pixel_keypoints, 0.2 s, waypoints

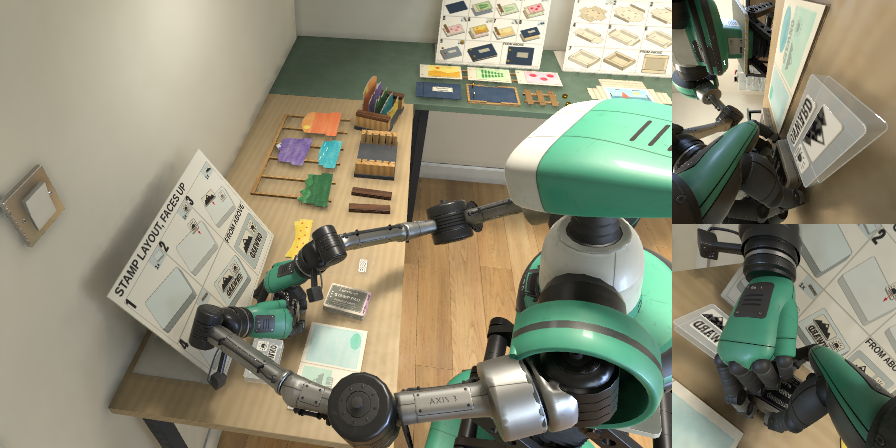R -117 187 1042, 1 72 70, -100 -4 5, 65, tips 15 6 125, 24 86 125, 6 86 125, -10 40 64, -21 39 57. L -120 214 1024, 4 6 100, -100 -4 4, 49, tips 14 -3 125, 15 -91 126, 6 -44 68, -9 -40 60, -21 -40 54. Base. Camera 878, 0 -72 -70

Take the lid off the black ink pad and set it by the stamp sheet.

R442569496462623496431620496t500524498i499486499m500489498r500500497l501500498 L435658500434643500455645501t502480499i501520500m500500499r499499499l500500499 B500500500
